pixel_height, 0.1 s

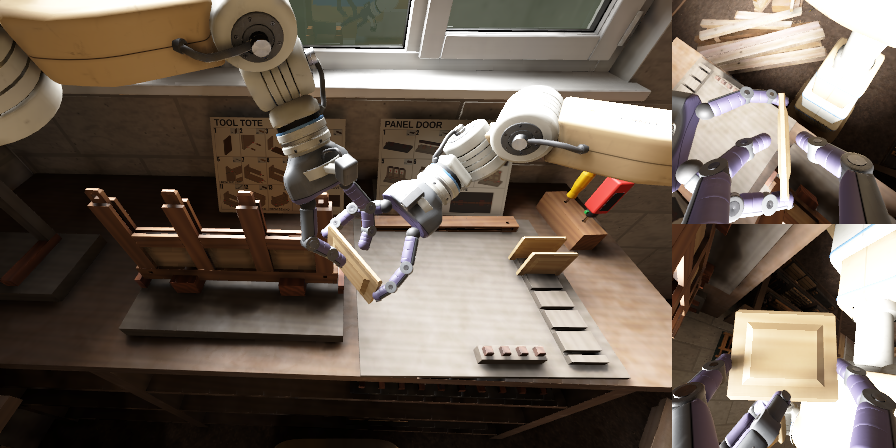R 28 343 256, -74 51 -44, 60 19 -78, 106, tips 0 -62 147, 0 61 148. L 20 311 251, 36 87 -34, -80 9 -60, 26, tips 0 21 146, 0 -22 147. Base. Head 0 46. Camera 667, 0 72 69, 100 0 0

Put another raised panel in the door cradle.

R354259324500500500485t500515502i500477502 L351250353500500500491t500495500i500505500 B500500500
